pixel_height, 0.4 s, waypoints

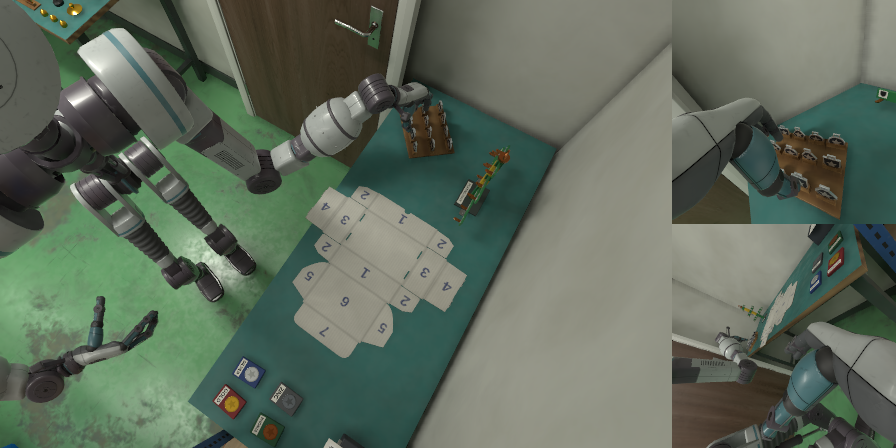R -595 1098 143, 25 3 97, 93 26 -25, 119, tips 21 -14 152, 30 130 154, 6 130 155. L 264 1076 765, 30 95 -6, -65 16 -74, 47, tips 22 -10 153, 22 -101 150, 8 -55 93. Base. Camera 1183, 0 94 34, 100 0 0

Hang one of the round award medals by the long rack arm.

R125309085t500500500i500500500m500500500 L410117105491475485479t503485480i504516485m500500500 B500500500
